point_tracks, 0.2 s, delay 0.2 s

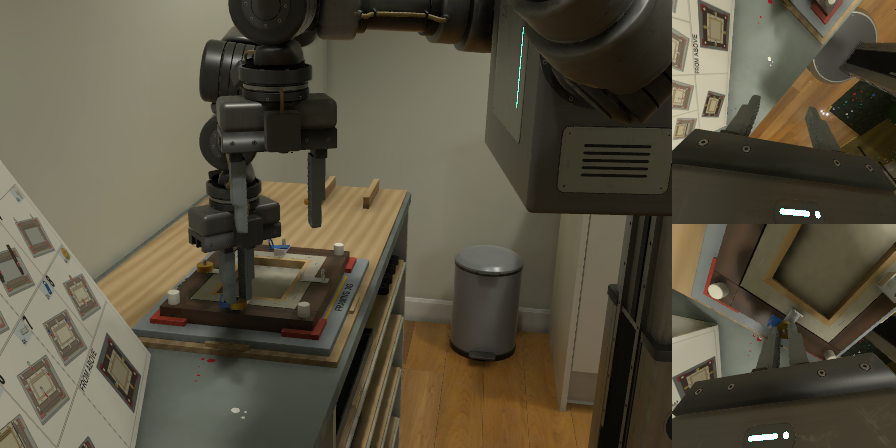R -131 90 995, -1 95 32, 82 -18 55, 12. L -58 -7 760, -1 95 32, 97 -7 22, 64. Base. Camera 472, 1 -95 -32
0: (233.5, 204.3, 0.956)
1: (225.5, 293.4, 0.986)
2: (247.2, 287.8, 1.004)
10: (275.1, 97.3, 0.721)
11: (317.8, 213.0, 0.769)
12: (236.0, 218.5, 0.750)
base: (0.000, 0.000, 0.000)

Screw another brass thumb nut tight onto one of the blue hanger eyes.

0: (233.2, 206.0, 0.957)
1: (225.1, 290.7, 1.000)
2: (247.8, 293.6, 0.991)
10: (274.6, 97.3, 0.721)
11: (317.4, 213.0, 0.769)
12: (235.6, 218.6, 0.750)
